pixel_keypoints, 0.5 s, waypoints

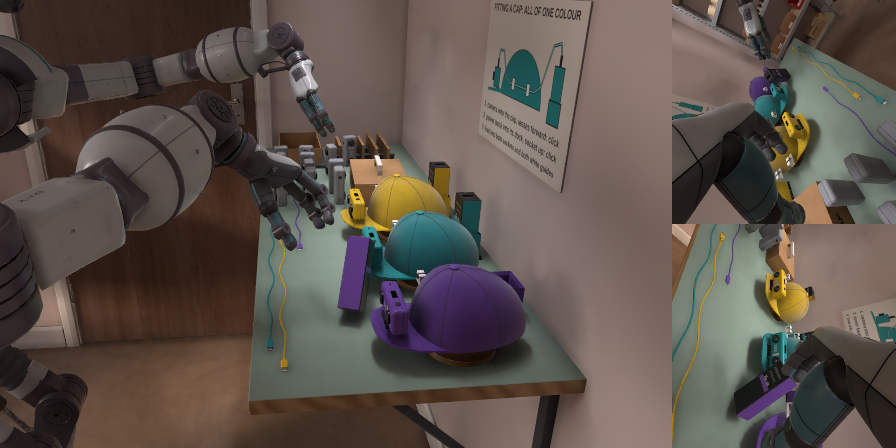R -54 7 1001, 50 86 6, 48 -34 81, 84, tips 21 6 154, 30 110 154, 6 111 154. L -35 -267 1528, 48 78 39, -11 -38 92, 73, tips 21 -11 153, 30 -104 155, 6 -105 155. Base. Camera 573, 0 -92 -39

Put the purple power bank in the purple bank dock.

R437416517453519519485490511t500499500i500499500 L433276515454332512455341517t500500500i500500500m500500500 B500500500
